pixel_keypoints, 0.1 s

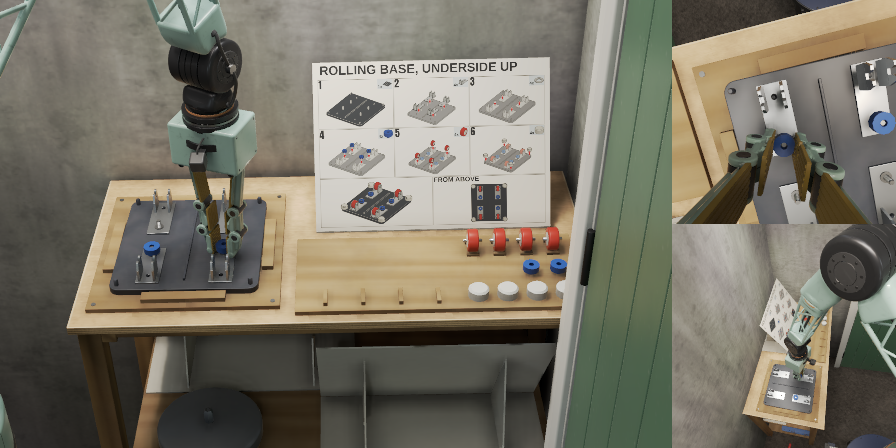R -192 26 1850, 2 81 58, -93 -19 31, 24. Base. Camera 1145, -2 -81 -58

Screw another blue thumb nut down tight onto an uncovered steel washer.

R381434500396525500378519499
